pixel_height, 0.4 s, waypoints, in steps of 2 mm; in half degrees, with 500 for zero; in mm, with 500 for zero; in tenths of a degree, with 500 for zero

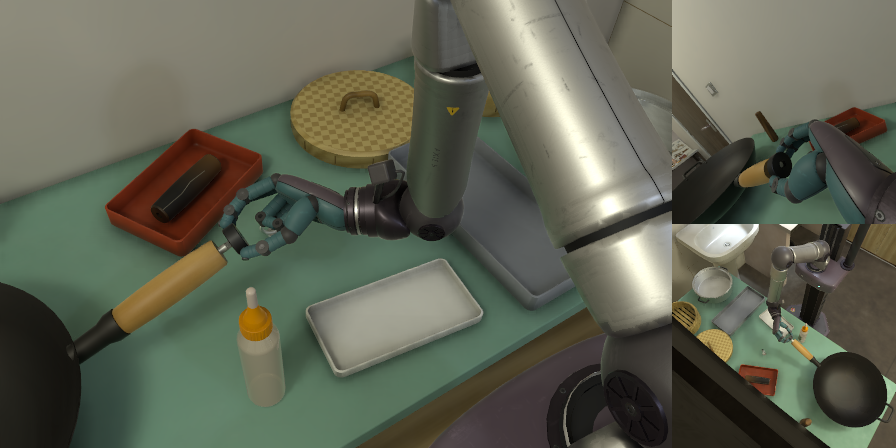R -115 585 514, -81 33 -49, -56 -16 81, 32, tips 15 22 124, 24 68 125, 6 68 125, -10 43 56, -22 42 50. Base. Camera 1620, 0 74 67, 100 -1 0

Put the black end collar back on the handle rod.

R229242515500500499485t501511498i499494499m500495498r500500500l500500500 B500500500
